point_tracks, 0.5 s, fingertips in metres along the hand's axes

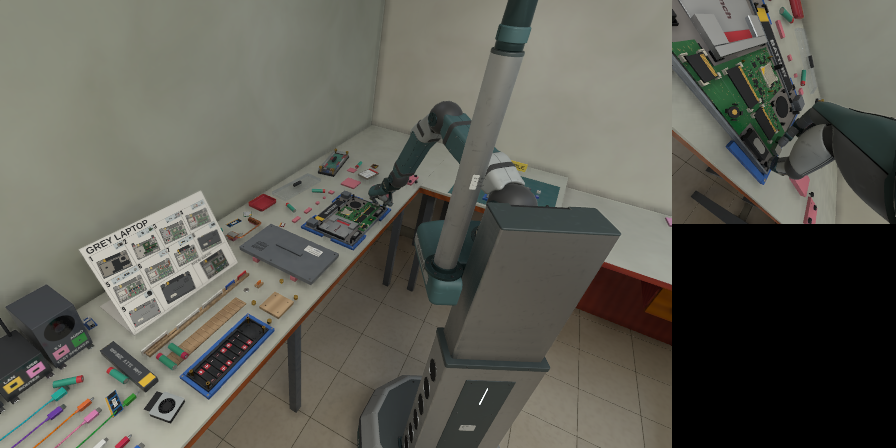R 194 -89 1642, 27 52 81, -83 -30 48, 11, tips 15 29 124, 15 66 125, 7 44 68. Base. Camera 1737, 5 -81 -58
0: (374.2, 186.1, 1.545)
1: (382.5, 203.6, 1.635)
2: (376.3, 201.7, 1.649)
3 thumb: (0.015, 0.029, 0.124)
4 index: (0.015, 0.066, 0.125)
5 middle: (0.007, 0.044, 0.068)
base: (0.000, 0.000, 0.000)

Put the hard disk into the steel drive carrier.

0: (374.7, 183.5, 1.538)
1: (383.0, 201.3, 1.627)
2: (376.8, 199.3, 1.642)
4 index: (0.015, 0.065, 0.125)
5 middle: (0.006, 0.044, 0.073)
